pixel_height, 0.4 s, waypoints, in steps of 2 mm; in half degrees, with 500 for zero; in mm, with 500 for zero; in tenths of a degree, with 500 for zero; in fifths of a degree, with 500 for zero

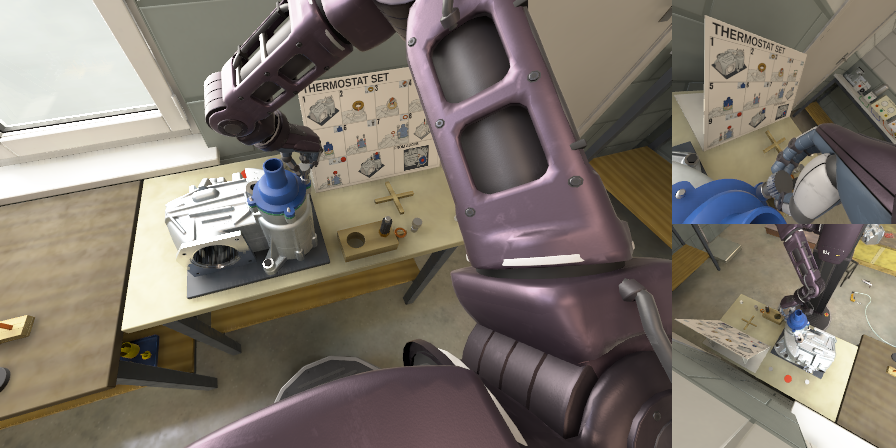R -67 385 392, 0 100 1, 81 0 59, 14, tips 2 26 102, 20 50 104, 7 56 104, -9 35 47, -18 35 43. Base. Head -20 57. Camera 1346, 0 84 55, 100 0 0

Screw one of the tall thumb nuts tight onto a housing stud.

R302165481500503500486t523529486i497490496m497484493r501499501l500499500 B500501500 E502500
